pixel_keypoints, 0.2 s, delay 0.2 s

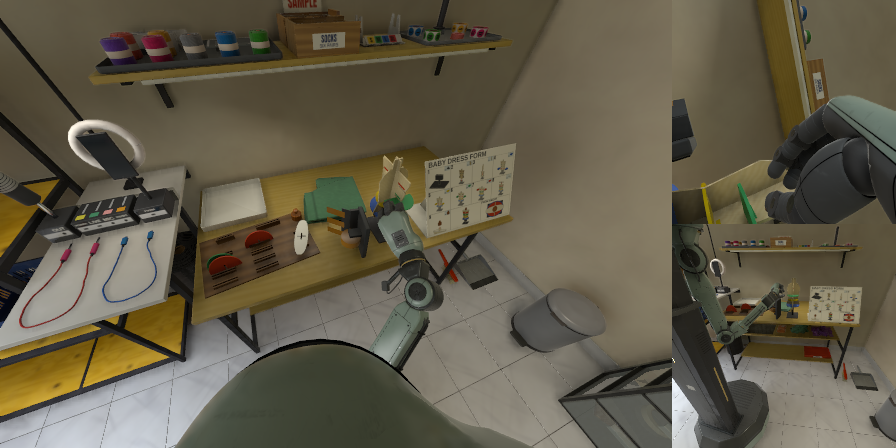R 177 -27 695, 25 -43 87, -55 -80 -24, 13, tips 19 40 148, 31 72 150, 8 72 150, -14 48 80. Base. Head -11 48. Camera 1543, 0 -67 -74

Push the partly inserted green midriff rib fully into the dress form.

R535499526552487507544472520t500500500m500500500r500500500 B500500500
